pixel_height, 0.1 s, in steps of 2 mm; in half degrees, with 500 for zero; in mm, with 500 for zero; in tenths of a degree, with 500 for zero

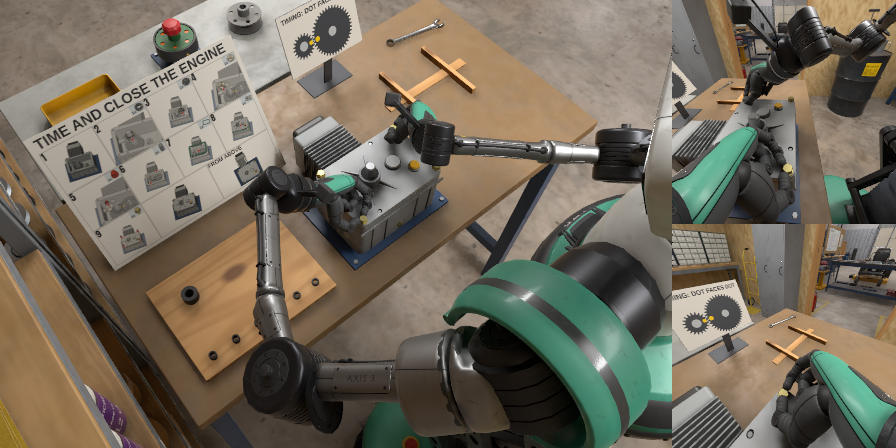R 119 923 756, -50 82 28, 49 0 87, 1, tips 19 36 106, 18 59 107, 6 45 63, -10 43 56, -22 42 51. L 52 925 542, 50 82 -28, -50 0 -87, 1, tips 17 -36 105, 20 -59 108, 7 -45 65, -10 -42 57, -22 -41 52. Base. Camera 1926, 0 87 50, 100 0 0

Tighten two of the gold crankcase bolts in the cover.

R391129501500503500502t500498500i500501500m500500500r500500500l501499501 L362222499499503500501t501501500i501499500m500500501r500500501l500500501 B500500500
